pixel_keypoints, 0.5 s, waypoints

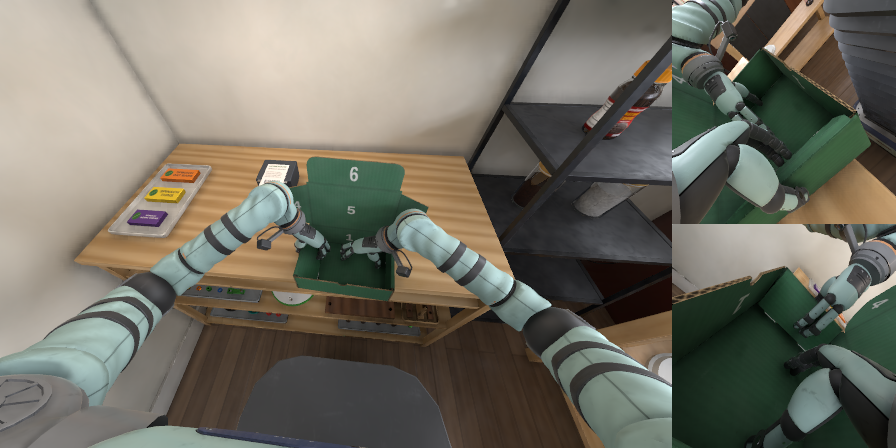R 68 104 626, -1 60 80, -96 -24 17, 81, tips 13 -8 102, 18 89 104, 4 90 105. L -69 82 608, -16 58 80, -98 -17 -8, 36, tips 12 -14 104, 18 -62 105, 3 -63 105. Base. Head 6 46. Camera 1373, -1 -61 -79

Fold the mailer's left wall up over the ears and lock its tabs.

R528521515541563511506549512t500502501i500500500m498496502 L475505503468542504477544500t502471493i500516497m500512498 B500500500 E500500
